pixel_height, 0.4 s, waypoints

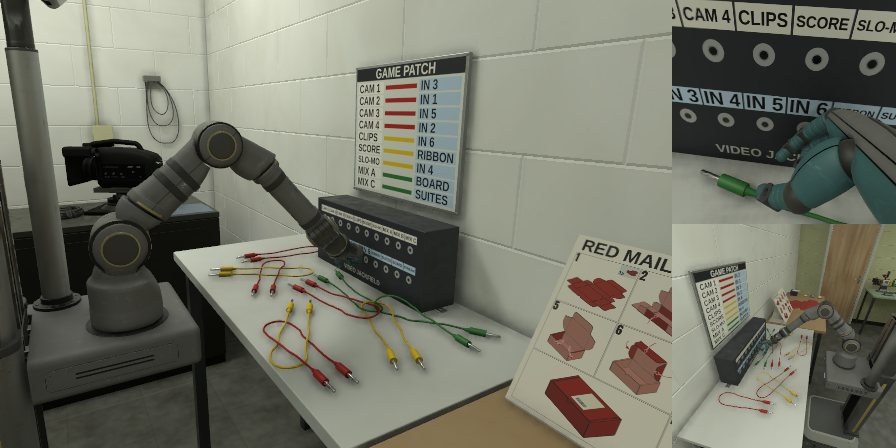R 33 401 1187, -19 75 63, 96 0 30, 17, tips 13 19 104, 13 60 106, 5 37 63. Base. Camera 459, 0 24 97, 100 -1 0

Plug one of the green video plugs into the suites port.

R342270027t500500500i500500500m500501500 B500500500
